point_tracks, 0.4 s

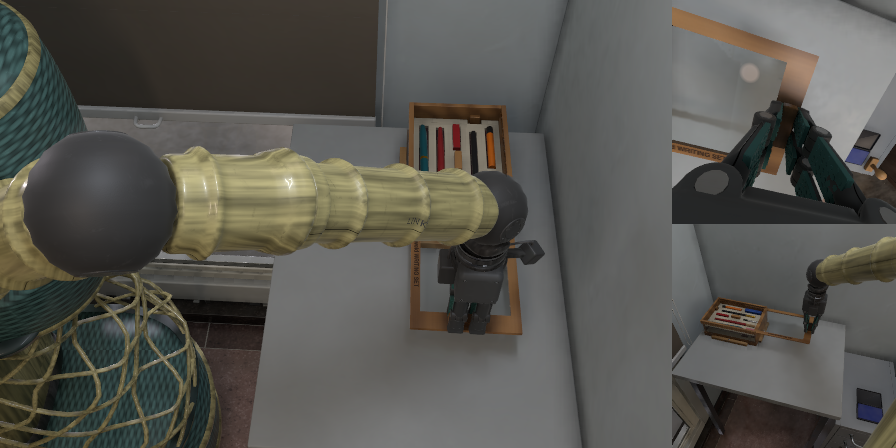R 181 127 1135, 1 63 78, -7 77 -63, 15. Camera 1074, -1 -62 -78
0: (476.8, 263.2, 1.042)
1: (465.4, 304.0, 1.146)
2: (466.2, 325.6, 1.124)

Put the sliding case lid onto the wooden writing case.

0: (476.7, 257.4, 1.049)
1: (465.6, 302.8, 1.148)
2: (466.0, 315.2, 1.136)
